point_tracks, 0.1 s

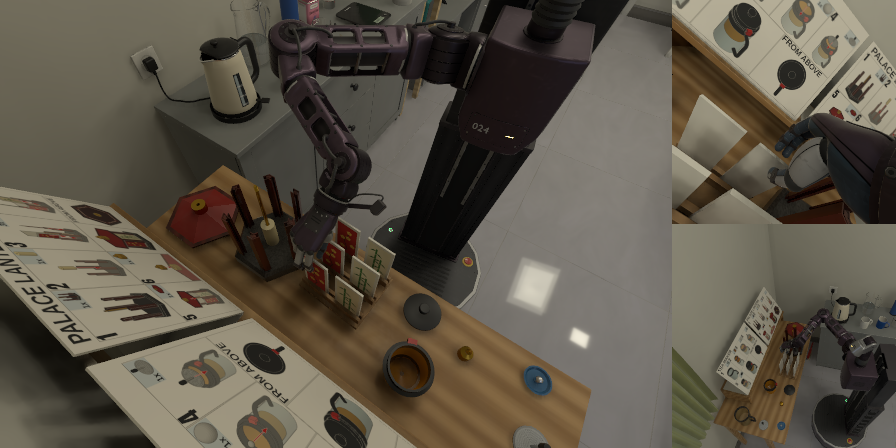R -44 71 631, -10 63 77, -61 57 -55, 21, tips 13 23 104, 20 56 105, 6 57 105, -8 34 55, -18 33 49. Base. Camera 732, 1 -54 -84
0: (316.1, 220.1, 0.539)
1: (319.6, 252.4, 0.643)
2: (306.0, 265.5, 0.620)
3: (0.013, 0.023, 0.104)
4: (0.020, 0.056, 0.105)
5: (0.006, 0.057, 0.105)
6: (-0.008, 0.034, 0.055)
7: (-0.018, 0.033, 0.049)
base: (0.000, 0.000, 0.000)

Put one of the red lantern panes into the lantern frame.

0: (316.7, 222.6, 0.547)
1: (318.2, 255.9, 0.647)
2: (308.6, 265.3, 0.631)
3: (0.013, 0.031, 0.103)
4: (0.019, 0.051, 0.104)
5: (0.005, 0.050, 0.104)
6: (-0.008, 0.034, 0.053)
7: (-0.018, 0.033, 0.048)
